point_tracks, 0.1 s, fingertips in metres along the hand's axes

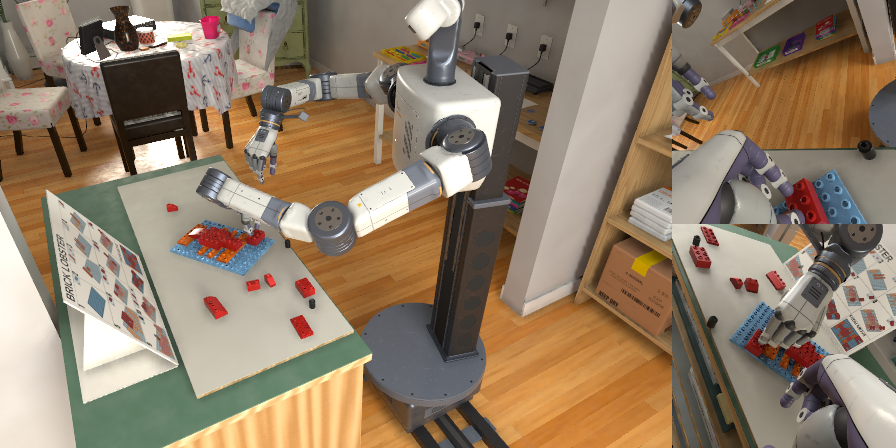R -203 -143 1506, 1 81 59, -45 53 -72, 25, tips 15 20 124, 15 75 125, 6 43 74, -10 40 66, -22 40 59. L -227 11 1411, 3 80 60, -41 56 -72, 6, tips 15 -30 125, 16 -60 126, 6 -43 74, -10 -40 66, -22 -39 59. Base. Camera 888, -1 -81 -58
0: (262.2, 137.4, 1.436)
1: (270.2, 171.0, 1.522)
2: (261.9, 177.9, 1.490)
3 thumb: (0.015, 0.020, 0.124)
4 index: (0.015, 0.075, 0.125)
5 middle: (0.006, 0.043, 0.074)
6 ring: (-0.010, 0.040, 0.066)
7 little: (-0.022, 0.040, 0.059)
10: (247.1, 190.4, 1.339)
11: (250.3, 229.5, 1.402)
12: (255.3, 224.2, 1.421)
13 thumb: (0.015, -0.030, 0.125)
14 index: (0.016, -0.060, 0.126)
15 middle: (0.006, -0.043, 0.074)
16 ring: (-0.010, -0.040, 0.066)
17 little: (-0.022, -0.039, 0.059)
base: (0.000, 0.000, 0.000)

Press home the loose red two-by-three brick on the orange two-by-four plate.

0: (262.3, 137.5, 1.436)
1: (270.2, 171.0, 1.523)
2: (262.0, 178.0, 1.491)
3 thumb: (0.015, 0.019, 0.124)
5 middle: (0.006, 0.044, 0.074)
6 ring: (-0.010, 0.040, 0.065)
7 little: (-0.021, 0.040, 0.059)
10: (247.5, 190.0, 1.339)
11: (250.7, 228.7, 1.403)
12: (254.8, 224.5, 1.418)
13 thumb: (0.015, -0.034, 0.125)
14 index: (0.016, -0.057, 0.126)
16 ring: (-0.010, -0.041, 0.066)
17 little: (-0.021, -0.039, 0.059)
